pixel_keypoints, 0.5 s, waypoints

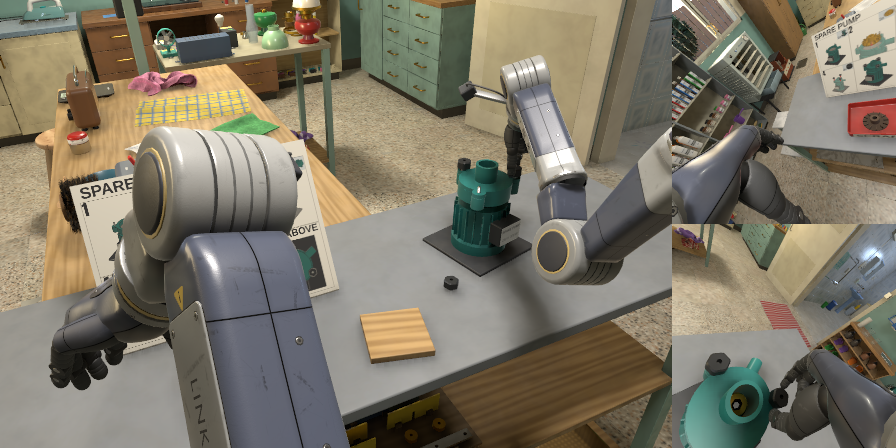R 358 -118 1063, 4 85 53, 48 -48 73, 19, tips 15 23 124, 15 70 125, 7 44 64, -10 41 57, -22 42 52. L -149 129 442, 5 85 53, 89 20 -40, 96, tips 15 12 123, 21 -106 124, 4 -106 125, -13 -107 122, -28 -104 102. Base. Camera 667, -4 -85 -53

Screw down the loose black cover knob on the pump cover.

R685326500684415503670408498t500500500i500500501m500499510r500500504l501497506 L285556501378764501273697501 B500500500
